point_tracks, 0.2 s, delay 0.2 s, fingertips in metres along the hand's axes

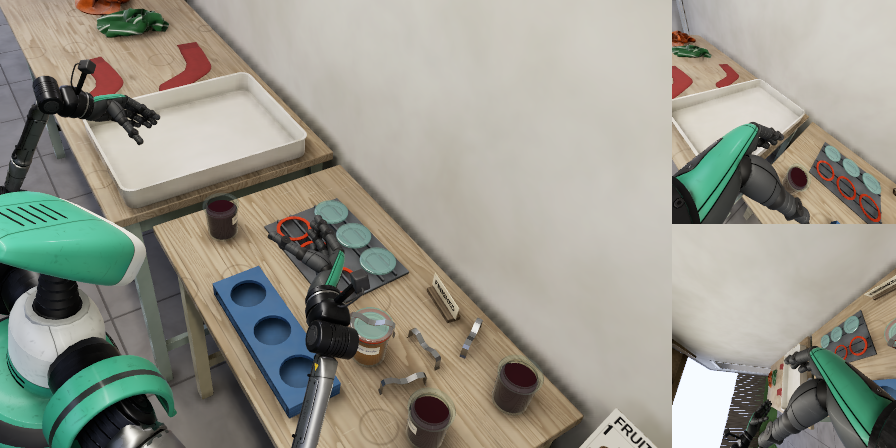R -66 10 1086, -66 -68 31, 59 -20 78, 96, tips 15 -12 123, 21 106 124, 4 106 125, -13 107 122, -28 104 102. L -435 -220 1449, 73 59 35, -6 56 -82, 96, tips 15 12 123, 21 -106 124, 4 -106 125, -13 -107 122, -28 -104 102. Base. Camera 1186, 5 -74 -68
0: (343.0, 278.3, 1.049)
1: (274.5, 236.2, 1.041)
2: (317.2, 222.0, 1.132)
3 thumb: (0.015, -0.012, 0.123)
4 index: (0.021, 0.106, 0.124)
5 middle: (0.004, 0.106, 0.125)
6 ring: (-0.013, 0.107, 0.122)
7 little: (-0.028, 0.104, 0.102)
10: (100.6, 93.1, 1.408)
11: (137.5, 138.8, 1.402)
12: (153.1, 116.7, 1.497)
13 thumb: (0.015, 0.012, 0.123)
14 index: (0.021, -0.106, 0.124)
15 middle: (0.004, -0.106, 0.125)
16 ring: (-0.013, -0.107, 0.122)
17 little: (-0.028, -0.104, 0.102)
base: (0.000, 0.000, 0.000)

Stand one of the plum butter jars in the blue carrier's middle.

0: (349.9, 283.5, 1.032)
1: (340.2, 214.4, 0.961)
2: (342.4, 207.8, 1.077)
10: (100.6, 93.2, 1.408)
11: (137.6, 138.8, 1.402)
12: (153.1, 116.7, 1.498)
